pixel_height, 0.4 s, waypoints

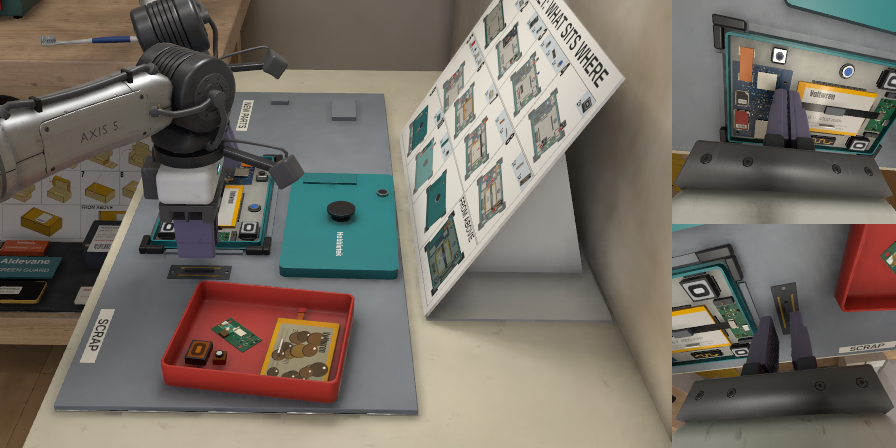R -142 471 712, 0 100 -1, 0 -1 -100, 16. L -137 471 900, 30 96 -1, -1 0 -100, 1. Base. Camera 518, 1 53 85, 100 -1 0

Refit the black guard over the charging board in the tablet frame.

R197244044500501500500 L224156048500500500499 B500500500
